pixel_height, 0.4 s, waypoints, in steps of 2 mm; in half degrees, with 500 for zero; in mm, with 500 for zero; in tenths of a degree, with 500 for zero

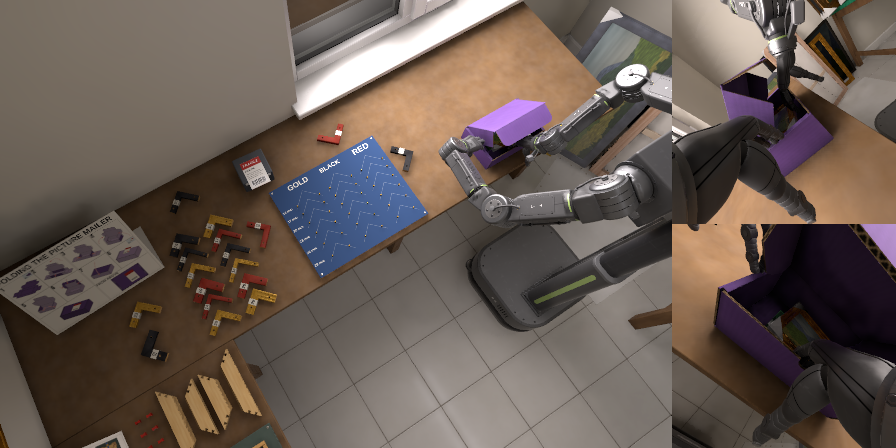R 692 1642 835, 9 98 -17, -49 19 85, 81, tips 12 -10 103, 18 89 104, 4 90 105, -11 90 102, -24 87 86. L 498 1605 820, 15 98 12, -82 19 -54, 81, tips 13 11 103, 17 -88 105, 3 -90 105, -10 -90 102, -23 -87 86. Base. Camera 2444, -1 95 32, 100 1 0

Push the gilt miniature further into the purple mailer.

R520153406517492511500t500500500i500500500m500500500r500500500l500501500 L469151427498497500500t501500500i500499500m501506501r500501501l500499500 B500500500
